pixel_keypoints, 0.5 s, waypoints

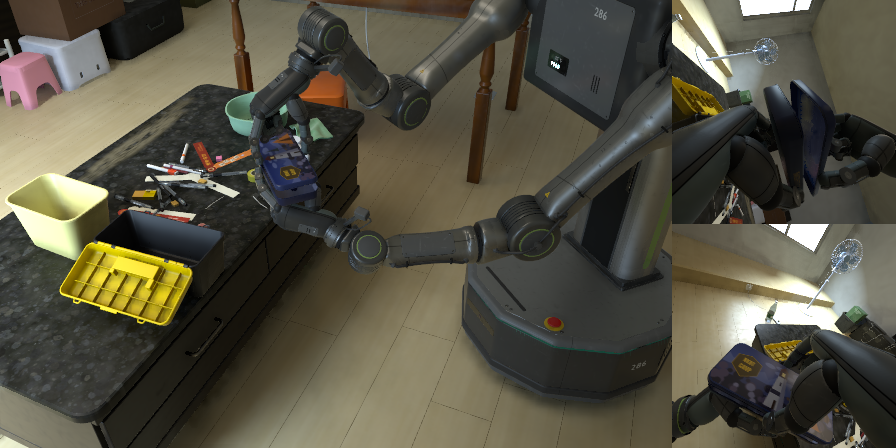R -108 -143 1231, 7 85 51, -93 24 -26, 54, tips 18 6 148, 18 102 149, 8 54 74, -12 51 67, -26 50 60. L -111 -113 1272, -32 -87 39, 94 -23 25, 52, tips 17 -9 148, 17 -102 149, 8 -54 74, -12 -51 67, -26 -50 60. Camera 978, -3 -80 -60

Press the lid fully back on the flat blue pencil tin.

R439318509459398507431408510t500512500i501488500m500500500r500499500l501500500 L462492500459413498433421501t502468496i503533495m500501501r500500500l500500500
